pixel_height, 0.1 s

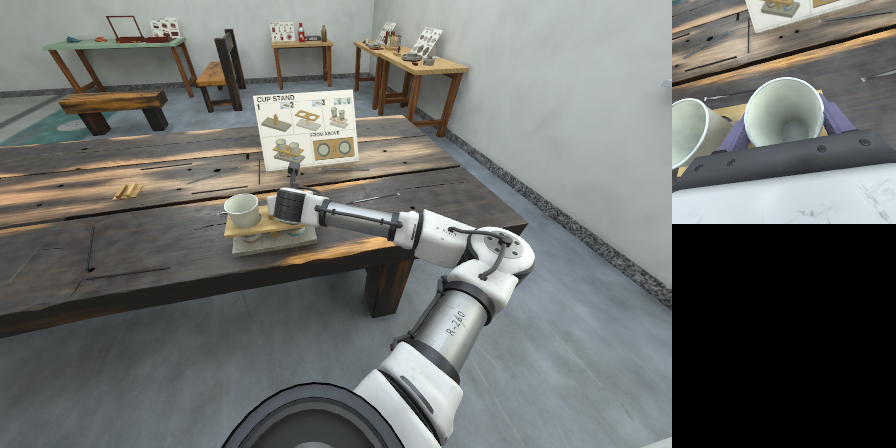R -132 436 559, -19 57 80, 97 0 23, 80. Base. Camera 563, 0 68 73, 100 0 0

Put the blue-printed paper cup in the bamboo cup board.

R290201127500500500514 B500500500
